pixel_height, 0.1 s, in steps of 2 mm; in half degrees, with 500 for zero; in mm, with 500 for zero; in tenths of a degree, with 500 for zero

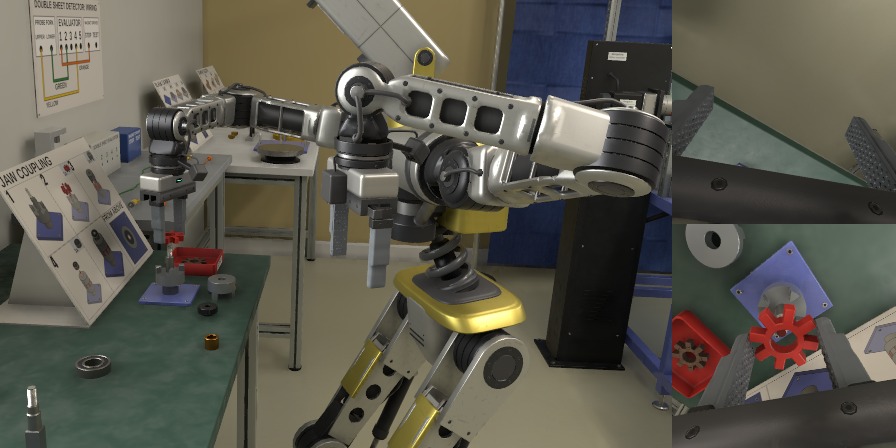R -302 399 1281, 0 100 0, -41 0 -91, 52. L 38 278 811, 0 100 0, 36 0 -93, 110. Base. Camera 1322, 1 28 96, 100 -5 0

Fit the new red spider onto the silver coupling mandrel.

R168233459500499500490 L355260522 B500500500
